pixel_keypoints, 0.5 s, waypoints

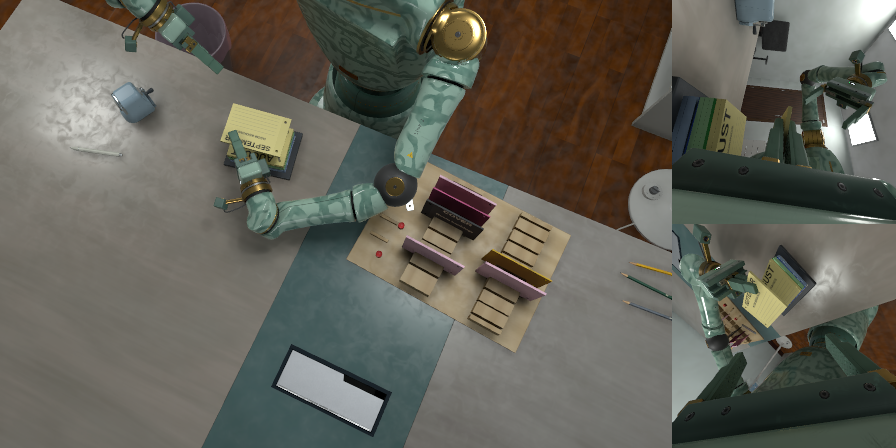R -274 -354 1147, 59 46 66, -44 -50 74, 110. L -233 -198 1218, -39 -90 21, 10 -27 -96, 5. Base. Camera 1991, -2 -26 -96

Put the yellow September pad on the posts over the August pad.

R327194500 L418442512399371515399376509 B500500500
